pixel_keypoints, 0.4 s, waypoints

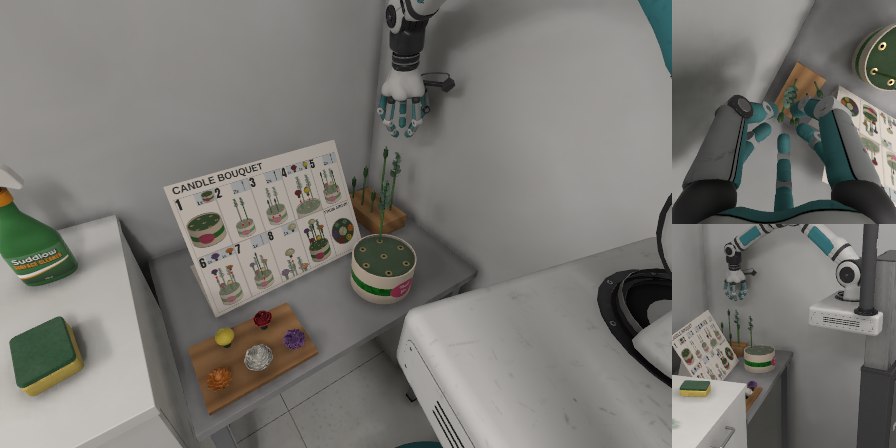R 167 -244 834, 10 70 71, -98 18 -4, 34, tips 0 -25 146, 24 -8 146, 14 20 146, -15 20 147, -24 -8 146. Camera 628, 2 -78 -62

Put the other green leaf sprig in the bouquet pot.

R562341572570399566550403566t500500500i501499500m500500500r500500500l500500500
